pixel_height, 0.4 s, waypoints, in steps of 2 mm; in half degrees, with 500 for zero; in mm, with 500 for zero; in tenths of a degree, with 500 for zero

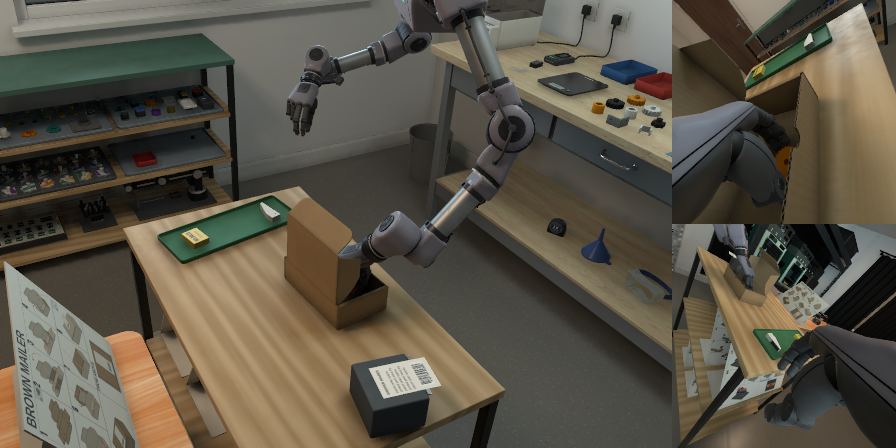R -59 827 1787, -8 97 -24, -30 -25 -92, 47, tips 15 16 125, 23 78 126, 5 78 126, -11 40 66, -27 38 59. L 65 941 1194, -5 100 2, 91 5 -41, 52, tips 15 -13 125, 24 -80 125, 5 -81 125, -11 -40 66, -27 -38 59. Base. Camera 1742, 2 54 84, 100 -4 0

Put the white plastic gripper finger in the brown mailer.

R303128457500500500501t500500500i500500500m500500500r500500500 L347261433500500500499t500500500i500500500m500501500r500500500l500500500
